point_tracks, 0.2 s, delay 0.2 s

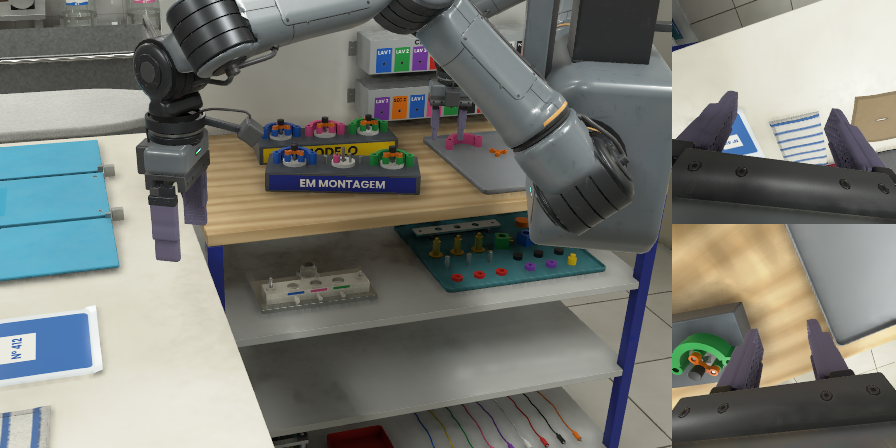R 258 -209 2026, -2 91 42, 100 2 0, 48. L -189 10 1076, -2 91 42, -17 41 -90, 94. Base. Camera 770, 2 -91 -42
0: (450.3, 82.2, 1.976)
1: (431.6, 132.4, 2.026)
2: (461.2, 133.1, 2.026)
10: (175.9, 138.5, 1.026)
11: (165.6, 251.5, 1.025)
12: (195.7, 212.5, 1.127)
base: (0.000, 0.000, 0.000)

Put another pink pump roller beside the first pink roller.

0: (490.8, 88.9, 1.996)
1: (475.7, 138.5, 2.046)
2: (495.8, 139.0, 2.046)
10: (176.0, 138.5, 1.026)
11: (165.8, 251.5, 1.025)
12: (195.8, 212.5, 1.127)
